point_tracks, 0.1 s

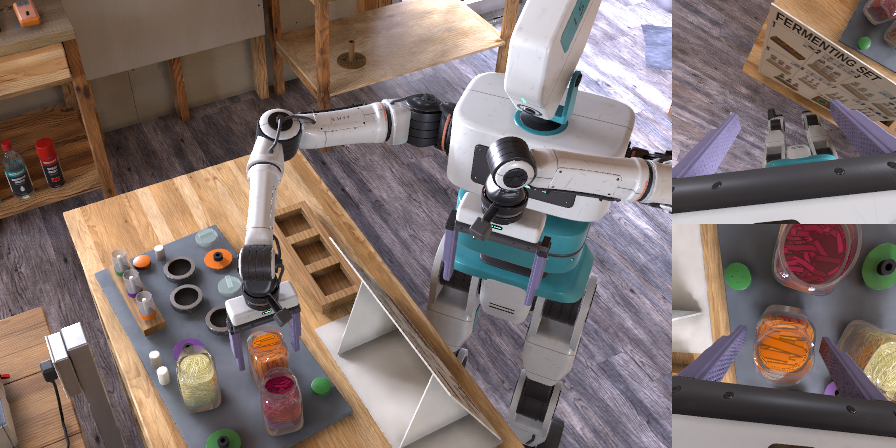R -135 256 1595, 1 72 69, -92 28 -28, 104. L 255 99 1340, 1 72 69, -91 -28 30, 128. Base. Camera 1374, -1 -72 -69
0: (262.6, 312.9, 1.513)
1: (296.0, 341.8, 1.613)
2: (237.4, 362.3, 1.578)
10: (497.2, 230.8, 1.258)
11: (445.4, 269.2, 1.363)
12: (531.3, 295.9, 1.318)
base: (0.000, 0.000, 0.000)

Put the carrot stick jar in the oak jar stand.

0: (262.7, 313.6, 1.514)
1: (296.1, 342.5, 1.614)
2: (237.5, 363.1, 1.579)
10: (497.2, 230.8, 1.258)
11: (445.5, 269.1, 1.363)
12: (531.4, 295.9, 1.318)
